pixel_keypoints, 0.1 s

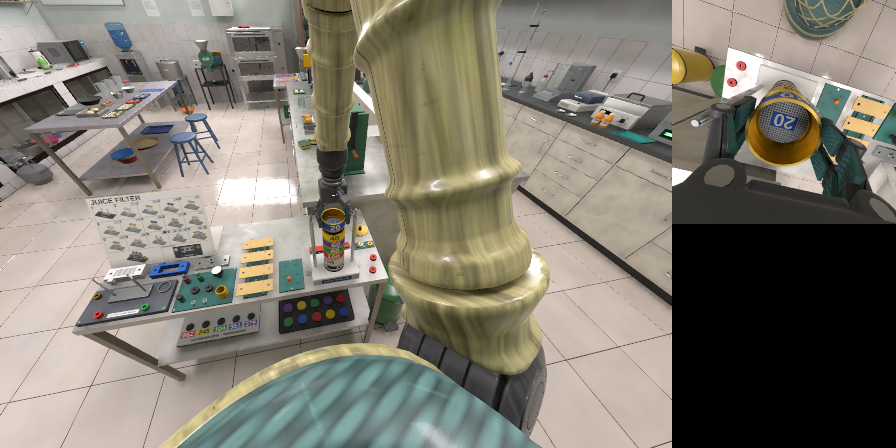R -9 -18 752, 1 72 69, -98 13 -13, 78. Base. Head -41 44. Camera 802, 0 -72 -69

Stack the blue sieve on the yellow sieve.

R496449503509491502484495503 B500500500
